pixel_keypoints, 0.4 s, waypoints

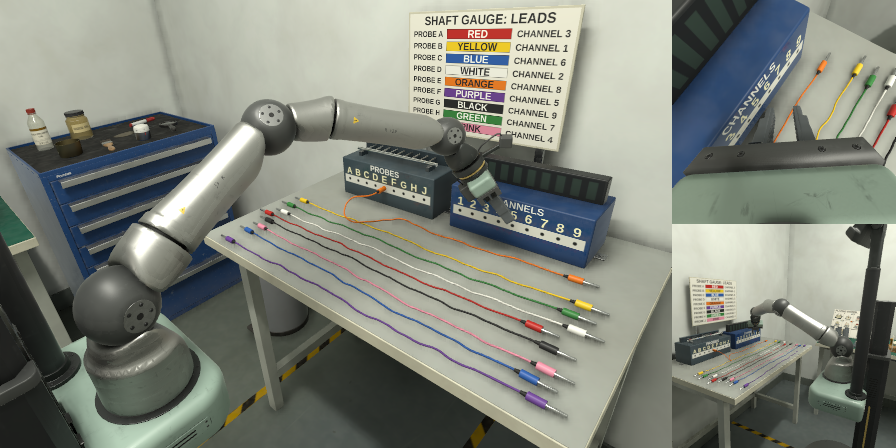R 372 -22 926, 65 70 28, -12 46 -88, 26. Base. Camera 557, -7 -88 -47

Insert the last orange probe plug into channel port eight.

R704458421739519398740536399 B500500500
